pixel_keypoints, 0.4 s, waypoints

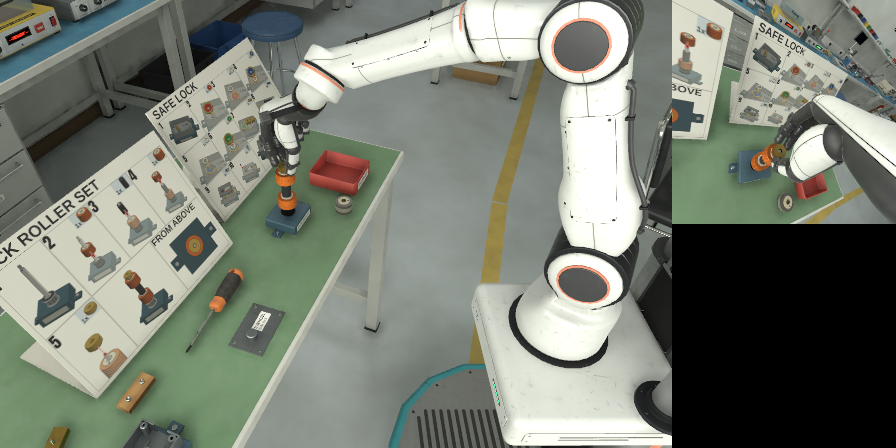R -113 -135 1109, 0 73 69, -57 -57 60, 23, tips 21 43 177, 34 87 178, 9 87 178, -14 57 94, -30 56 84. Camera 1654, 0 -73 -69

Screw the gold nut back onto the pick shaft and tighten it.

R444335500450411505445402495t504538484i497483493m499484491r500500493l501501493
